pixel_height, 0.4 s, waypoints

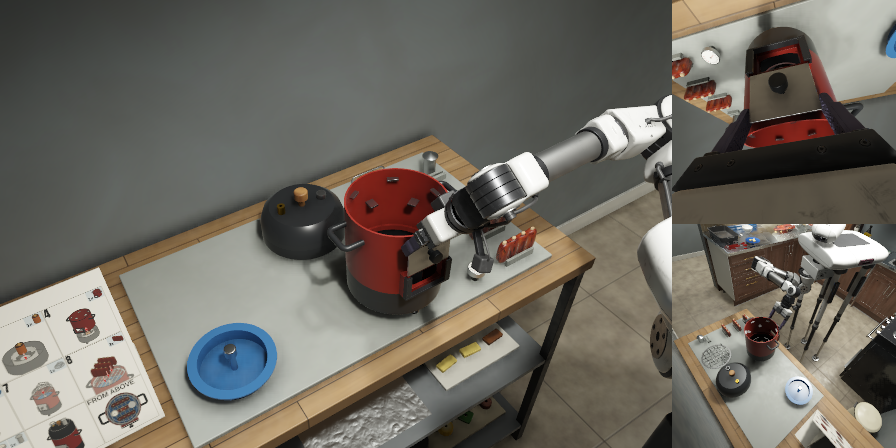R 146 710 732, -28 84 46, -85 0 -52, 93. Base. Camera 956, -2 68 74, 100 3 0

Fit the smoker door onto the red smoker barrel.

R430240240501501501491 B500500500
